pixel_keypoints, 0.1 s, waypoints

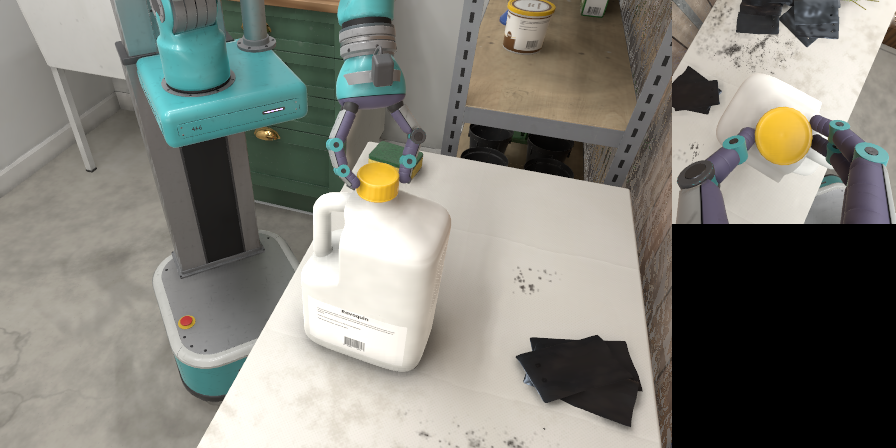R 46 -55 576, 8 98 16, -99 10 -11, 44, tips 0 -30 122, 10 28 123, -10 28 123. Camera 606, 0 -75 -66

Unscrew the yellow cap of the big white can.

R532260501560423499521428503t500533487i500475492m500476493
